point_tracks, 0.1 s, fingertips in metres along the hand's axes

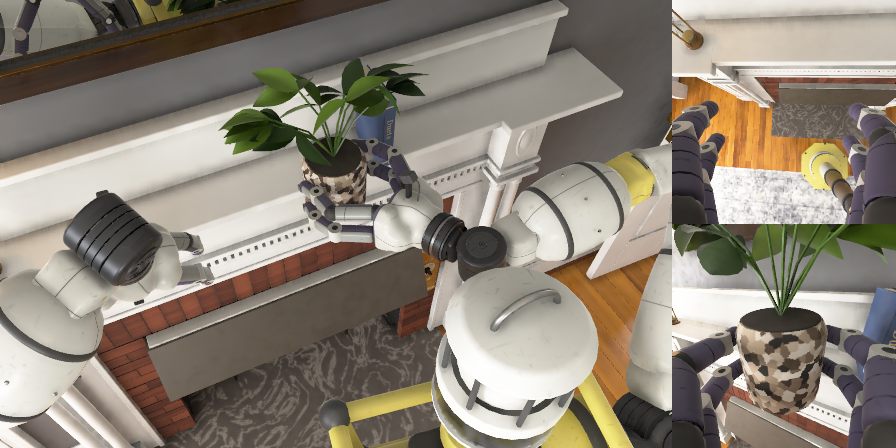R 2 -94 1177, -74 -45 49, 66 -60 45, 120, tips 29 -76 235, 29 70 234, -29 70 234, -29 -76 235. L -347 104 1018, -24 25 94, 90 -30 31, 202, tips 29 116 235, 29 -117 234, -29 -117 234, -29 117 234. Camera 2287, -2 -61 -79
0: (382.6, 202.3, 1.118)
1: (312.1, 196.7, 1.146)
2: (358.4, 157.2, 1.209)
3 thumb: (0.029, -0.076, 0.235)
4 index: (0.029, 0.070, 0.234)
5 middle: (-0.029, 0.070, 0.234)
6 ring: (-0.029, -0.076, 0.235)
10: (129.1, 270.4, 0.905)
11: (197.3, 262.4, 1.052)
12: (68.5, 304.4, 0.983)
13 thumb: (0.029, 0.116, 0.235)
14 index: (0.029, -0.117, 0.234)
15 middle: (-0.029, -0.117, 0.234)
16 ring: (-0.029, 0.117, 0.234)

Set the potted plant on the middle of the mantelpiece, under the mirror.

0: (361.1, 196.7, 1.133)
1: (294.0, 190.3, 1.161)
2: (334.5, 154.7, 1.219)
3 thumb: (0.029, -0.060, 0.234)
4 index: (0.029, 0.044, 0.232)
5 middle: (-0.029, 0.044, 0.232)
6 ring: (-0.029, -0.048, 0.233)
10: (128.8, 270.6, 0.905)
11: (197.4, 262.4, 1.052)
12: (68.6, 304.5, 0.983)
15 middle: (-0.029, -0.116, 0.234)
16 ring: (-0.029, 0.116, 0.234)
